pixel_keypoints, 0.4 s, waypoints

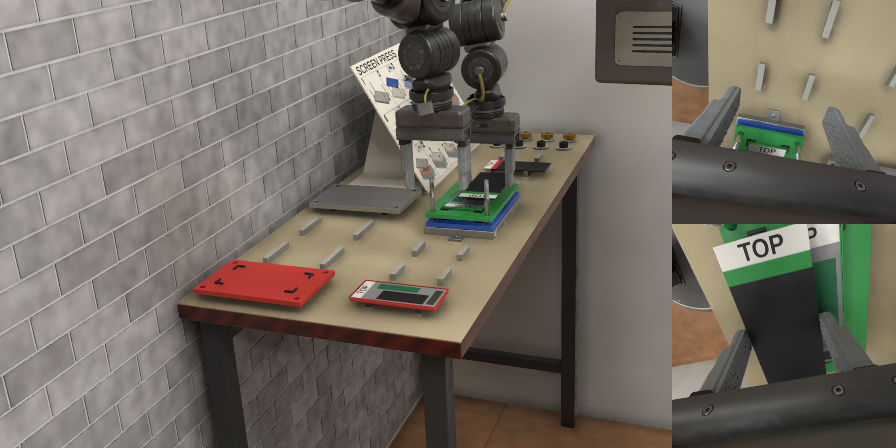R 280 -83 1580, 9 93 35, -90 -7 42, 67. L 163 -70 1398, 9 94 33, -90 -7 43, 81. Base. Camera 569, -9 -93 -35

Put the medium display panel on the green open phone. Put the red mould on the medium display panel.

R646337502669434502626431501 L594326500 B500500500
